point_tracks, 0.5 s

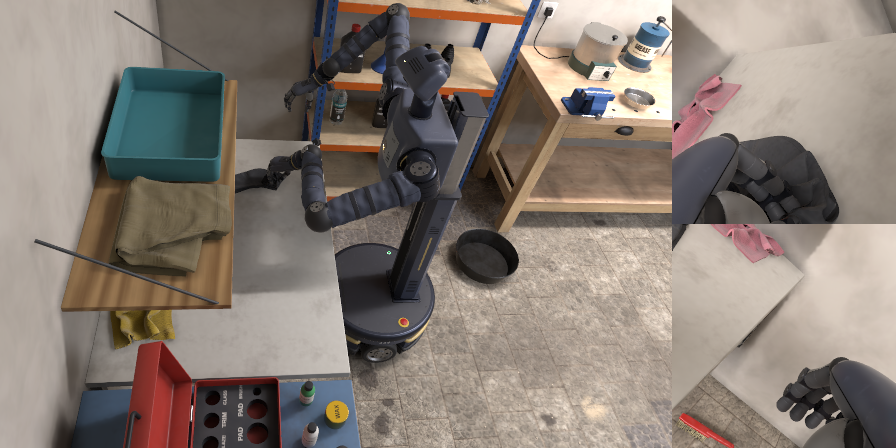R -156 -474 2197, -22 67 71, -96 0 -30, 55, tips 15 12 124, 21 82 125, 4 82 125, -13 82 122, -27 84 109. L -217 -172 2009, -23 63 74, 90 44 -9, 0, tips 15 -41 123, 20 -56 125, 4 -54 124, -13 -52 122, -28 -53 109. Base. Camera 2204, 13 -67 -73
0: (302.2, 82.8, 2.112)
1: (306.0, 108.4, 2.208)
2: (288.3, 107.3, 2.186)
3: (0.015, 0.012, 0.124)
4: (0.021, 0.082, 0.125)
5: (0.004, 0.082, 0.125)
6: (-0.013, 0.082, 0.122)
7: (-0.027, 0.084, 0.109)
10: (282.3, 154.3, 1.920)
11: (279.6, 178.5, 2.008)
12: (274.9, 176.2, 2.010)
13: (0.015, -0.041, 0.123)
14: (0.020, -0.056, 0.125)
15: (0.004, -0.054, 0.124)
16: (-0.013, -0.052, 0.122)
17: (-0.028, -0.053, 0.109)
base: (0.000, 0.000, 0.000)

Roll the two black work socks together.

0: (302.1, 82.8, 2.113)
1: (305.9, 108.4, 2.209)
2: (288.1, 107.3, 2.186)
4: (0.021, 0.082, 0.126)
10: (278.4, 150.8, 1.914)
11: (278.7, 176.2, 2.001)
12: (274.0, 174.3, 2.004)
13: (0.017, -0.060, 0.115)
14: (0.020, -0.044, 0.120)
15: (0.004, -0.051, 0.123)
16: (-0.013, -0.050, 0.122)
